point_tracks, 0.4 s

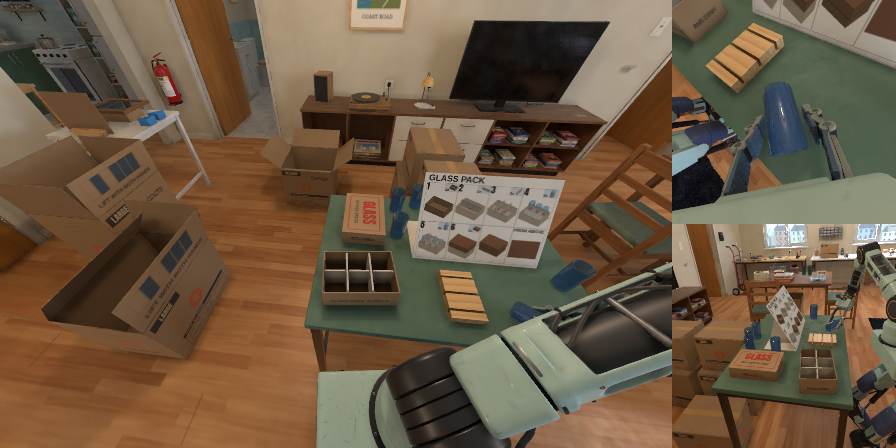R 563 270 622, -48 18 86, 69 -52 50, 63. Base. Camera 666, 0 -70 -72
0: (602.9, 330.0, 0.519)
1: (534.1, 331.6, 0.601)
2: (541.1, 309.5, 0.642)
base: (0.000, 0.000, 0.000)

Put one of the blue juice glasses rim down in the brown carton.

0: (588.0, 314.2, 0.524)
1: (529.9, 328.7, 0.605)
2: (536.9, 307.0, 0.647)
